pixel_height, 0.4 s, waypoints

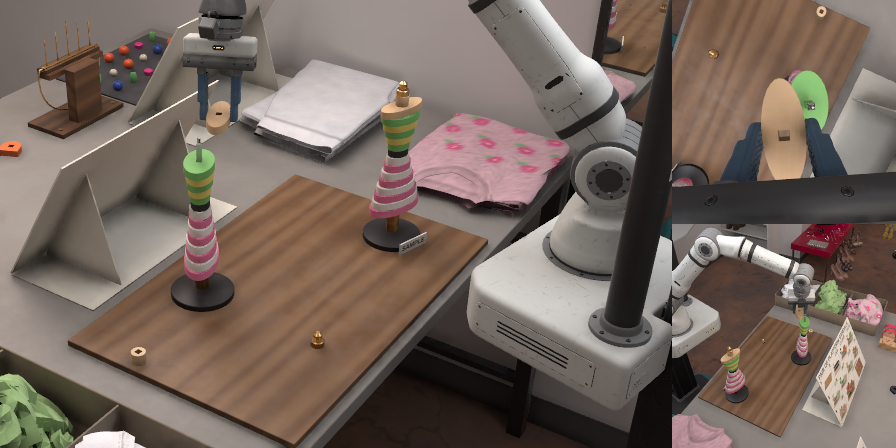R -154 791 1609, -1 97 -25, -100 0 5, 37. Camera 1144, 2 52 85, 100 -4 0

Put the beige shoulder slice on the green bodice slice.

R201120344500500500491
